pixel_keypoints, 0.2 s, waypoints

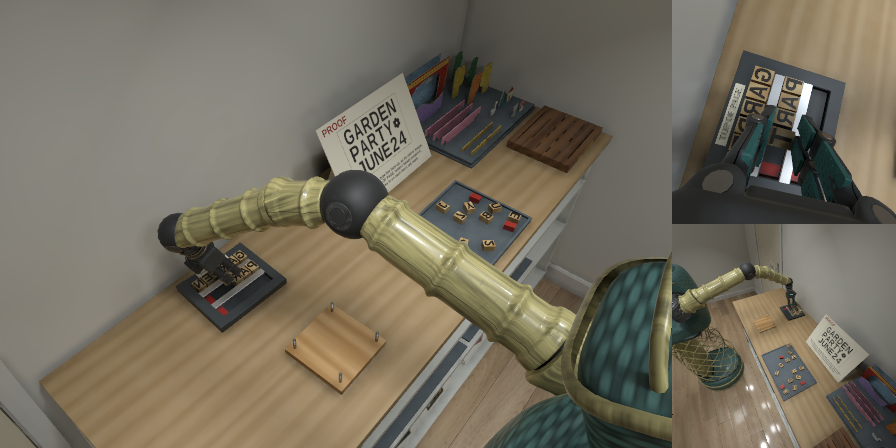R -283 119 1390, 29 43 86, 72 49 -49, 31. Base. Camera 1149, 1 -71 -71

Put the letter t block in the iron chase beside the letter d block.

R368543505386562503397576506 B500500500
